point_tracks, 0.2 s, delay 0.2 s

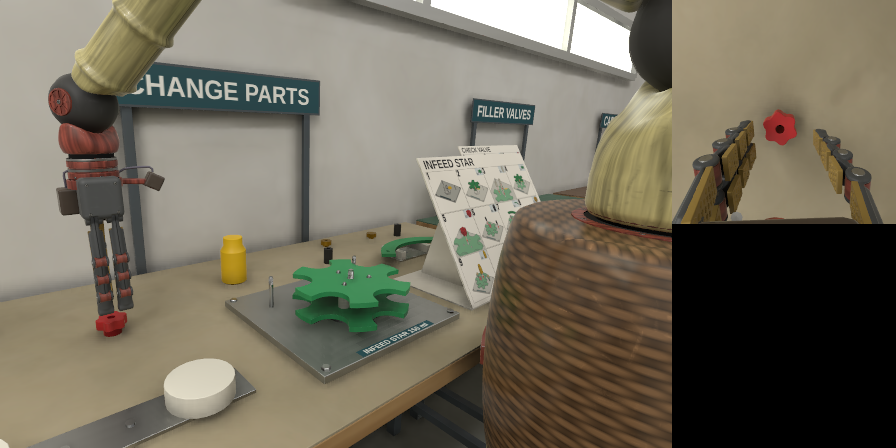R -348 104 621, -1 97 23, -63 -18 75, 64. Base. Camera 1140, 2 -97 -23
0: (98.6, 214.1, 0.593)
1: (114.6, 299.2, 0.589)
2: (103.3, 282.3, 0.652)
base: (0.000, 0.000, 0.000)

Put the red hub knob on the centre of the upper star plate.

0: (98.4, 216.3, 0.594)
1: (113.7, 301.4, 0.591)
2: (102.1, 284.0, 0.653)
